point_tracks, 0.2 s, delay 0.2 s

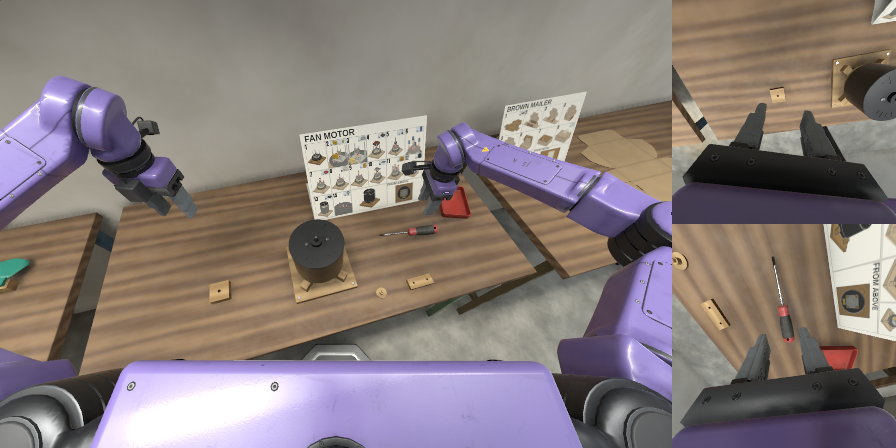R 265 -59 689, 0 54 84, -8 -84 54, 42. L -333 -32 492, 0 54 84, 100 7 -5, 49. Base. Head 0 57. Camera 720, 0 -54 -84
0: (440.8, 173.5, 0.587)
1: (428.5, 211.5, 0.672)
2: (422.4, 194.5, 0.705)
10: (134.9, 164.5, 0.392)
11: (191.8, 208.8, 0.490)
12: (160.2, 206.6, 0.494)
base: (0.000, 0.000, 0.000)
head: (0.002, 1.001)

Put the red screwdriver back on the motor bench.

0: (453.8, 148.0, 0.522)
1: (438.5, 193.8, 0.606)
2: (431.2, 176.1, 0.640)
10: (134.7, 164.6, 0.391)
11: (191.7, 208.9, 0.490)
12: (160.1, 206.6, 0.494)
head: (0.002, 0.999)
